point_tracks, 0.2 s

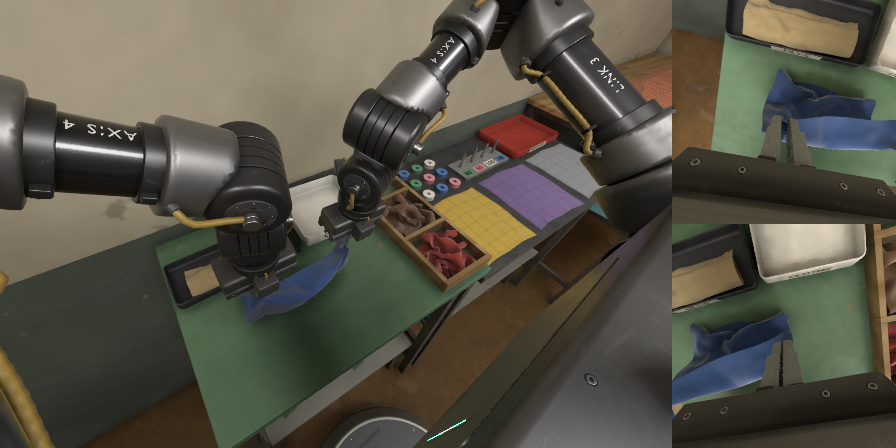R 13 33 616, -17 53 83, 84 -37 40, 2. L -133 110 520, -17 53 83, 84 -37 41, 9. Base. Camera 615, 5 -67 -74
0: (354.6, 205.7, 0.516)
1: (337.0, 241.5, 0.612)
2: (345.8, 237.3, 0.621)
10: (254.4, 256.4, 0.421)
11: (265.8, 282.8, 0.526)
12: (249.8, 290.5, 0.514)
base: (0.000, 0.000, 0.000)

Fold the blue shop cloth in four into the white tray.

0: (362.6, 222.6, 0.518)
1: (343.2, 255.3, 0.614)
2: (352.5, 250.7, 0.623)
10: (265.0, 278.1, 0.421)
11: (272.5, 299.8, 0.527)
12: (259.4, 306.6, 0.517)
